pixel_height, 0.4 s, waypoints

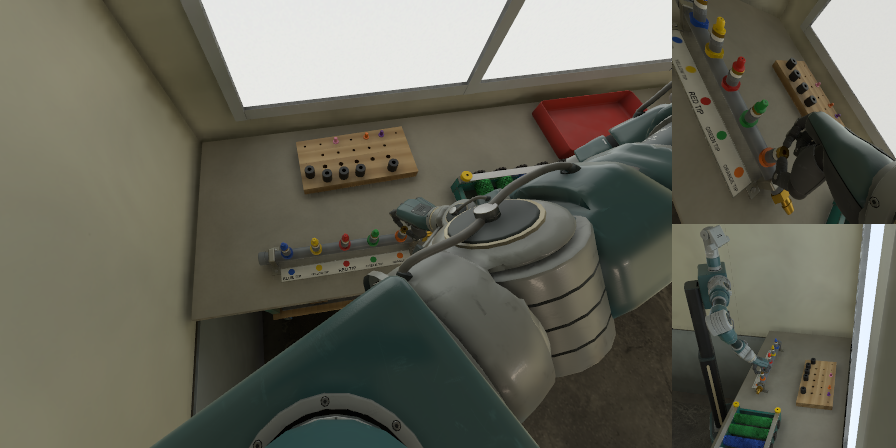R 182 657 275, 6 100 0, -64 4 77, 7, tips 17 31 107, 18 62 108, 7 44 68, -10 42 60, -21 40 54. Base. Head -34 66. Camera 754, 0 91 41, 100 0 0

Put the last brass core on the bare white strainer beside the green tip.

R403229095500500501496t500502499i500497499m500500499r500500500l500500500 B500500500 E501499
